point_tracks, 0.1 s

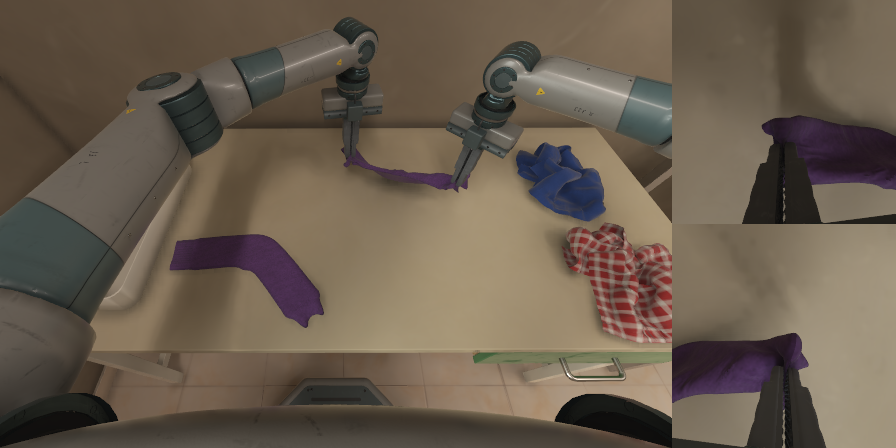R 294 -109 700, 0 57 82, 72 57 -40, 4. L 36 -189 757, 1 56 83, 99 -12 7, 3. Base. Head 0 55. Camera 1423, 0 -57 -82
0: (477.7, 136.9, 0.602)
1: (453.5, 175.1, 0.705)
2: (462.3, 180.1, 0.696)
10: (350.5, 109.1, 0.658)
11: (353.3, 149.6, 0.758)
12: (344.4, 150.6, 0.756)
base: (0.000, 0.000, 0.000)
head: (0.001, 0.959)

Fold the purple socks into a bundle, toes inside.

0: (467.1, 133.1, 0.577)
1: (443.3, 173.3, 0.680)
2: (452.9, 178.9, 0.670)
10: (336.2, 103.9, 0.634)
11: (340.7, 146.9, 0.733)
12: (332.2, 147.7, 0.731)
head: (0.004, 0.958)
